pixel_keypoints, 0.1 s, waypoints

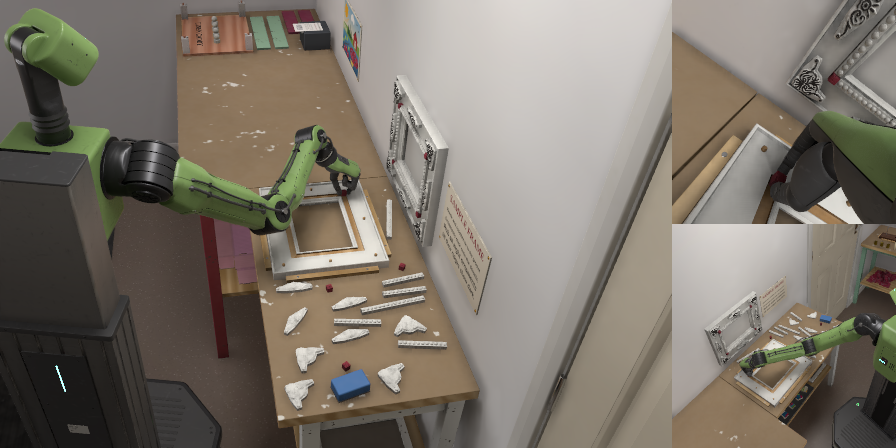R 24 -96 1886, -4 76 65, 98 -10 18, 3, tips 15 34 124, 16 59 125, 7 45 62, -10 43 55. Base. Camera 1171, 3 -77 -64

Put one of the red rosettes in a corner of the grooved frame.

R509398500504450501509449500t501509498i501493498m500500500r500499501 B500500500
